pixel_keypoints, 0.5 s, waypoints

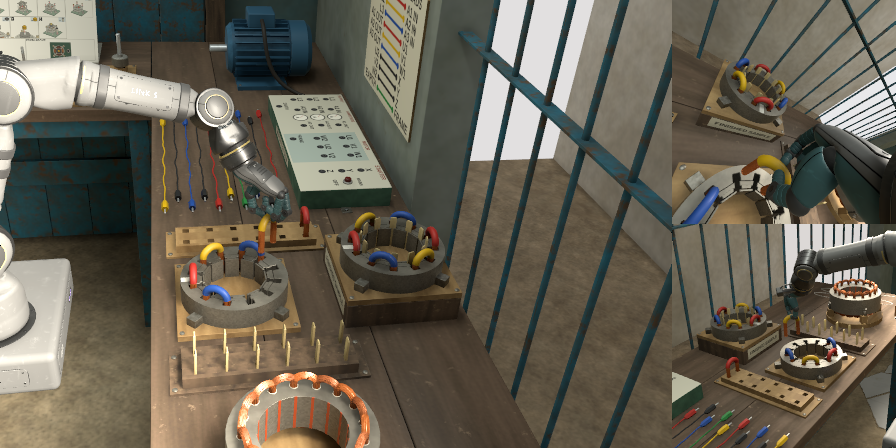R -118 -5 1272, -7 84 53, 90 28 -33, 3, tips 15 27 90, 15 48 92, 6 37 53. Base. Camera 1637, 7 -84 -53

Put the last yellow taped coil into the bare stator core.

R425455451420544454427552451t501506497i501494497m500500500 B500500500
